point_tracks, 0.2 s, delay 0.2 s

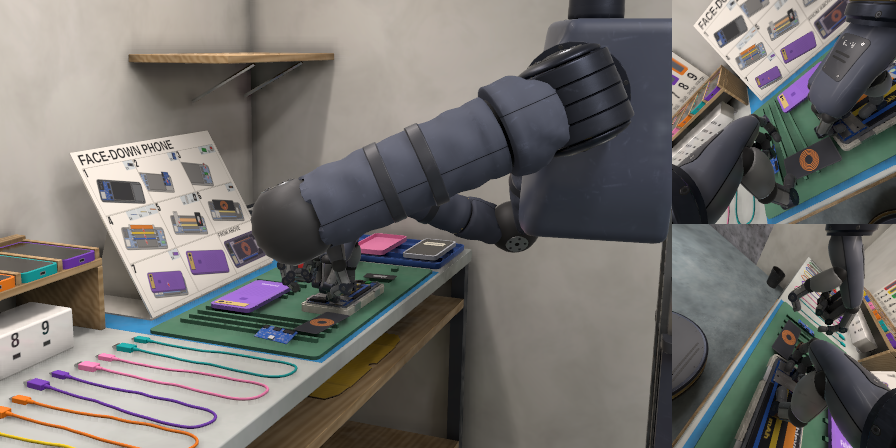R 7 129 1460, -2 98 19, -43 17 -89, 14, tips 17 27 106, 17 67 107, 6 44 75, -10 40 66, -21 39 60. L -33 108 1344, 0 98 20, 91 8 -40, 35, tips 15 -13 110, 16 -80 111, 7 -44 74, -10 -40 66, -22 -39 59. Base. Camera 1291, 0 -98 -20
0: (340.5, 230.1, 1.437)
1: (343.5, 298.1, 1.475)
2: (334.9, 303.0, 1.445)
3: (0.017, 0.027, 0.106)
4: (0.017, 0.067, 0.107)
5: (0.006, 0.044, 0.075)
6: (-0.010, 0.040, 0.066)
7: (-0.021, 0.039, 0.060)
10: (313.1, 216.8, 1.320)
11: (329.8, 295.4, 1.333)
12: (297.8, 291.5, 1.355)
13: (0.015, -0.013, 0.110)
14: (0.016, -0.080, 0.111)
15: (0.007, -0.044, 0.074)
16: (-0.010, -0.040, 0.066)
17: (-0.022, -0.039, 0.059)
base: (0.000, 0.000, 0.000)

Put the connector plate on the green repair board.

0: (340.3, 231.5, 1.437)
1: (341.7, 300.4, 1.469)
2: (336.6, 303.4, 1.451)
3: (0.018, 0.036, 0.104)
4: (0.019, 0.058, 0.105)
5: (0.006, 0.044, 0.071)
6: (-0.010, 0.040, 0.063)
7: (-0.021, 0.039, 0.057)
10: (312.8, 216.8, 1.320)
11: (329.6, 295.5, 1.333)
12: (297.5, 291.6, 1.355)
13: (0.015, -0.012, 0.111)
base: (0.000, 0.000, 0.001)
